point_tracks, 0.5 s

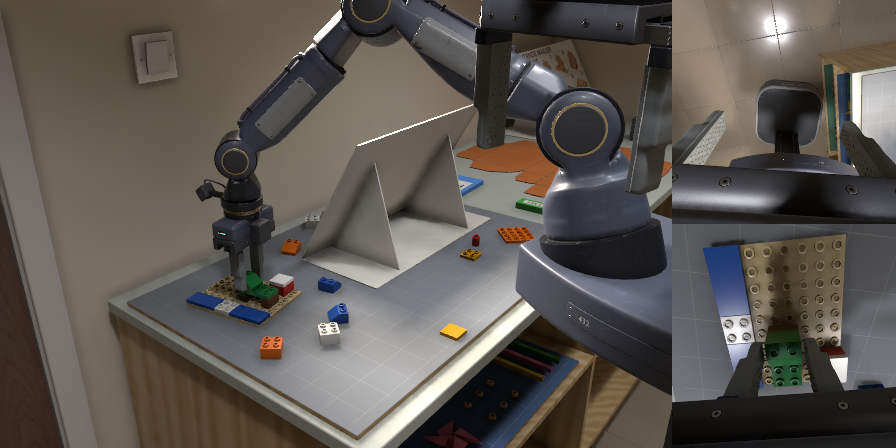R -152 94 1110, 3 92 39, 51 -35 79, 38. L 147 -50 418, 3 92 39, -56 -31 77, 110. Base. Camera 577, -3 -92 -39
0: (242.2, 213.1, 1.063)
1: (237.5, 283.7, 1.088)
2: (258.0, 269.7, 1.133)
10: (581.1, -50.9, 0.371)
11: (485.5, 128.1, 0.468)
12: (651.3, 172.4, 0.368)
base: (0.000, 0.000, 0.000)

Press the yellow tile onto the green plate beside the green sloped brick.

0: (241.4, 196.2, 1.050)
1: (235.5, 268.9, 1.072)
2: (258.7, 253.8, 1.123)
10: (581.4, -50.7, 0.371)
11: (485.6, 128.4, 0.468)
12: (651.5, 172.7, 0.368)
